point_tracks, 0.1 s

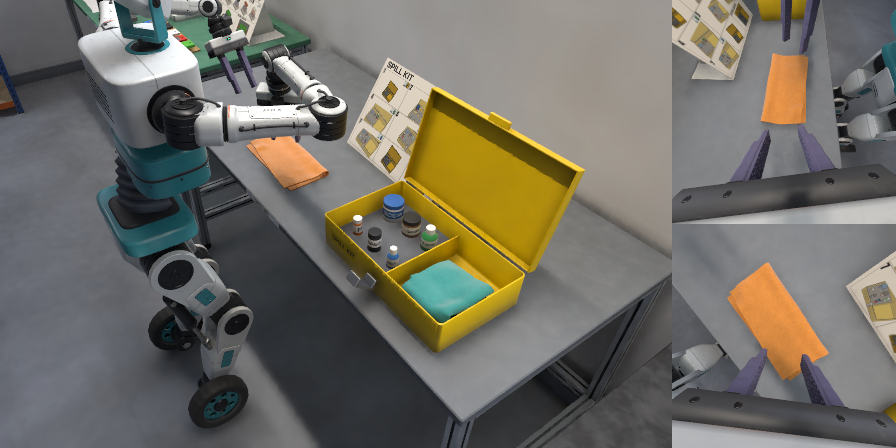R -148 -260 1623, 3 66 75, 98 13 -15, 62. L -293 -444 1780, 38 89 26, -72 46 -52, 51. Base. Camera 994, -1 -76 -65
0: (280.7, 101.3, 1.532)
1: (271.4, 133.4, 1.629)
2: (298.2, 136.4, 1.617)
10: (228.6, 49.7, 1.748)
11: (235.5, 89.4, 1.761)
12: (253.1, 82.2, 1.798)
base: (0.000, 0.000, 0.000)

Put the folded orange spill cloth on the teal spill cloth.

0: (281.0, 102.2, 1.553)
1: (271.8, 133.0, 1.652)
2: (298.4, 138.6, 1.630)
10: (228.6, 49.7, 1.748)
11: (235.5, 89.4, 1.761)
12: (253.1, 82.1, 1.798)
